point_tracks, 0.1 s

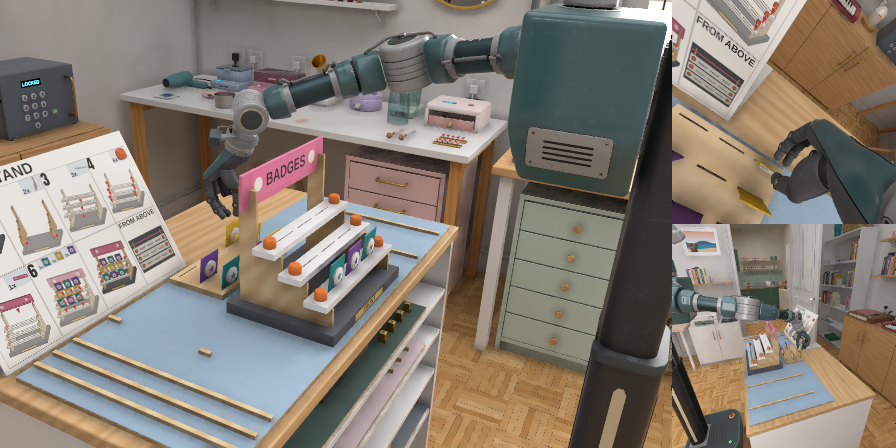R -224 -27 1349, 21 94 27, -86 5 51, 15, tips 15 32 124, 24 62 125, 6 62 126, -10 41 66, -21 39 60. Base. Camera 624, 4 -91 -40
0: (213.9, 154.9, 1.316)
1: (235.4, 209.5, 1.340)
2: (222.5, 210.5, 1.358)
3: (0.015, 0.032, 0.124)
4: (0.024, 0.062, 0.125)
5: (0.006, 0.062, 0.126)
6: (-0.010, 0.041, 0.066)
7: (-0.021, 0.039, 0.060)
base: (0.000, 0.000, 0.000)

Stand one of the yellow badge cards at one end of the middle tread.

0: (215.8, 160.7, 1.320)
1: (237.3, 215.0, 1.343)
2: (224.3, 215.9, 1.361)
4: (0.024, 0.061, 0.125)
7: (-0.021, 0.040, 0.059)
